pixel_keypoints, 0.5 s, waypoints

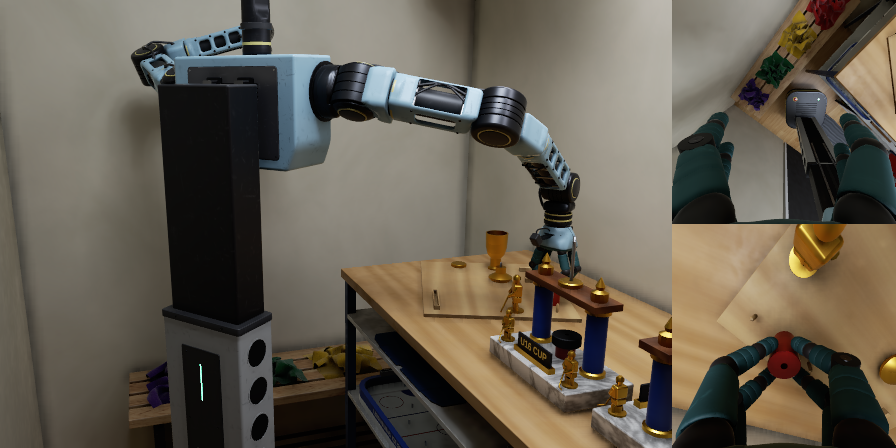R 498 131 1455, 1 97 23, -62 -17 77, 12, tips 19 -13 131, 19 15 132, -19 15 131, -19 -15 131. L -201 -305 1763, 1 97 23, 85 12 -52, 112, tips 19 66 131, 19 -66 131, -19 -66 131, -19 66 131. Base. Camera 534, -1 -97 -23

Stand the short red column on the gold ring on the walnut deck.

R718508500719586503711582497t500511496i500484493m500484493r500518493 L426269500446336500409334500 B500500501
